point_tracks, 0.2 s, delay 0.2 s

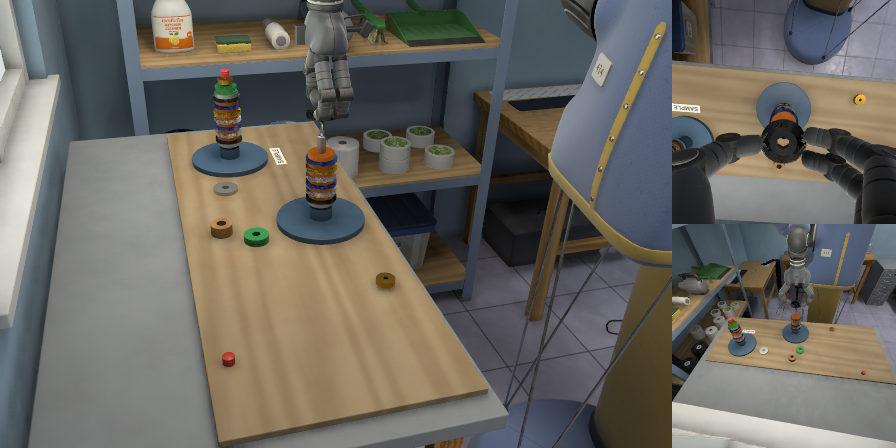R -23 -198 1179, -3 86 50, 29 49 -82, 46, tips 0 -36 161, 15 32 161, -15 32 161. Base. Camera 668, 2 -86 -51
0: (323.4, 42.4, 1.119)
1: (316.9, 104.0, 1.206)
2: (327.2, 117.2, 1.152)
3: (0.000, -0.036, 0.161)
4: (0.015, 0.032, 0.161)
5: (-0.015, 0.032, 0.161)
base: (0.000, 0.000, 0.000)

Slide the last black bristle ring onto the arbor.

0: (323.6, 48.0, 1.123)
1: (318.2, 110.4, 1.205)
2: (326.1, 120.7, 1.163)
3: (0.000, -0.026, 0.157)
4: (0.015, 0.024, 0.158)
5: (-0.015, 0.024, 0.158)
